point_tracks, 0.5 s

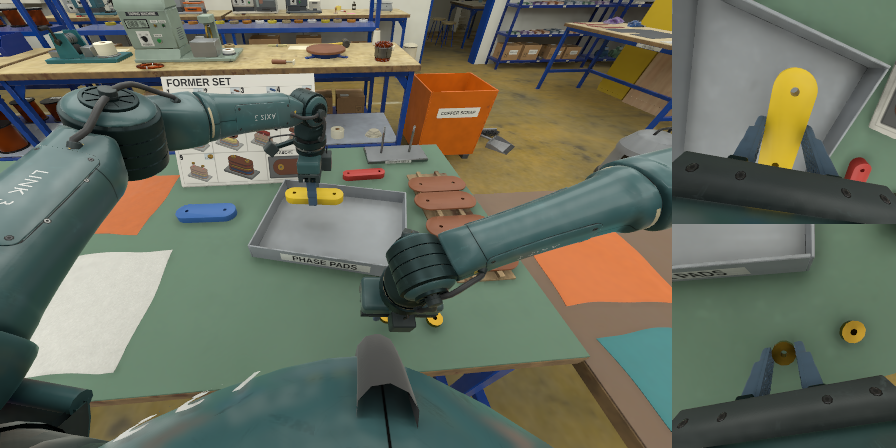R 92 161 458, 0 54 84, 100 1 -1, 28. L -55 -76 638, 0 71 71, 4 -71 71, 45. Base. Head 8 45. Camera 1316, 0 -71 -71
0: (401.1, 291.4, 0.357)
1: (372.9, 312.6, 0.458)
2: (399.9, 313.0, 0.457)
10: (309.7, 149.1, 0.553)
11: (314.4, 185.0, 0.661)
12: (311.7, 201.2, 0.615)
base: (0.000, 0.000, 0.000)
head: (0.139, 0.787)

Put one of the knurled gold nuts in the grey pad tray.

0: (407.6, 271.9, 0.324)
1: (384.3, 299.6, 0.425)
2: (396.3, 299.7, 0.424)
10: (311.0, 168.4, 0.587)
11: (315.5, 200.5, 0.691)
12: (313.2, 214.7, 0.652)
